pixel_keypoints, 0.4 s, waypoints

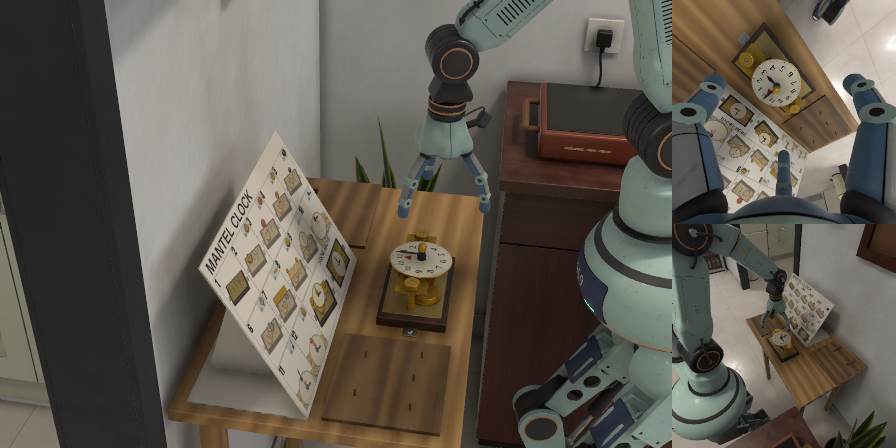R 172 -48 1531, -2 84 54, 14 54 -83, 139, tips 0 -77 147, 67 39 147, -67 39 147. Base. Camera 1816, 0 -83 -55

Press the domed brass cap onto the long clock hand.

R609352496592413497615488494t500495500i503502499m497503499
